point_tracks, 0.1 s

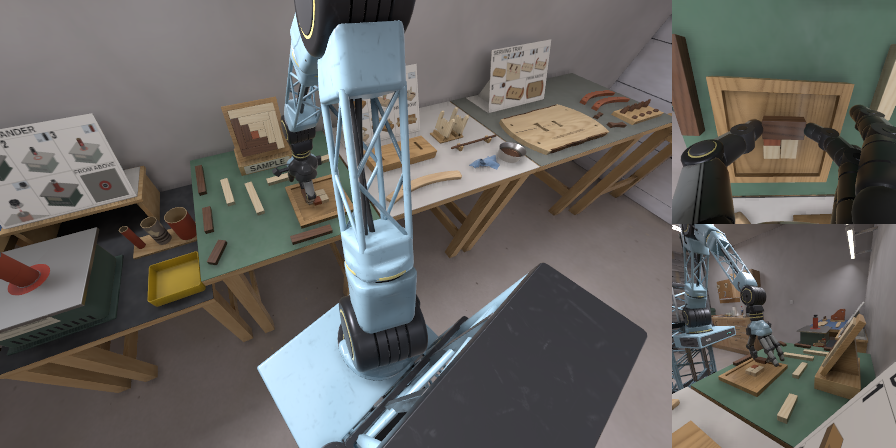R -113 -120 958, -1 58 82, -38 -76 53, 54, tips 0 -40 176, 30 94 176, 0 37 178, -30 103 173. Base. Camera 748, 0 -61 -79
0: (302.2, 167.3, 0.860)
1: (308.4, 198.2, 0.939)
2: (302.1, 184.7, 0.978)
3: (0.000, -0.040, 0.176)
4: (0.030, 0.094, 0.176)
5: (0.000, 0.037, 0.178)
6: (-0.030, 0.103, 0.173)
base: (0.000, 0.000, 0.000)

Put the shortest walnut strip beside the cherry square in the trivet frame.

0: (302.1, 167.9, 0.862)
1: (307.6, 197.3, 0.944)
2: (302.5, 186.4, 0.976)
3: (0.000, -0.027, 0.174)
5: (0.000, 0.019, 0.174)
6: (-0.030, 0.108, 0.170)
